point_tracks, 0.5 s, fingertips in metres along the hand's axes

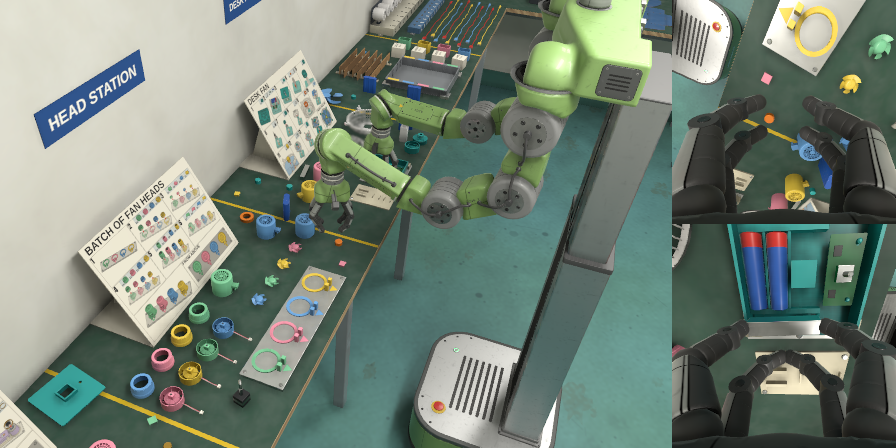R 132 -172 2014, -6 76 65, 92 29 -25, 67, tips 19 -41 147, 18 42 146, -18 6 146, -18 -3 146. L -13 0 1644, -3 77 64, -100 4 -8, 36, tips 18 26 146, 18 -26 147, -18 -26 147, -18 26 147. Base. Camera 1197, 3 -77 -64
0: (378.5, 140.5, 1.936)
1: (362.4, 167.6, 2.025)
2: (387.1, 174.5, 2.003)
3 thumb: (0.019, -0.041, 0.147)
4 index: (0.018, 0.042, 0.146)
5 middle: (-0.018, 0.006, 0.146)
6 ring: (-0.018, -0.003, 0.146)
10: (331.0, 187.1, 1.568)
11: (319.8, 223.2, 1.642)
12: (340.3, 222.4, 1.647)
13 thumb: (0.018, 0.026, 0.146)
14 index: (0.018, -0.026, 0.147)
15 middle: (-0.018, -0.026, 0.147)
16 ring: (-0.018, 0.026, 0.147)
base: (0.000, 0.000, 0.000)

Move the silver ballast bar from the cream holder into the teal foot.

0: (382.4, 143.0, 1.934)
1: (364.7, 168.5, 2.021)
2: (384.8, 176.2, 2.008)
3 thumb: (0.019, -0.016, 0.142)
4 index: (0.018, 0.005, 0.137)
5 middle: (-0.018, -0.025, 0.126)
6 ring: (-0.018, 0.028, 0.126)
10: (331.1, 187.1, 1.567)
11: (319.8, 223.2, 1.642)
12: (340.4, 222.5, 1.647)
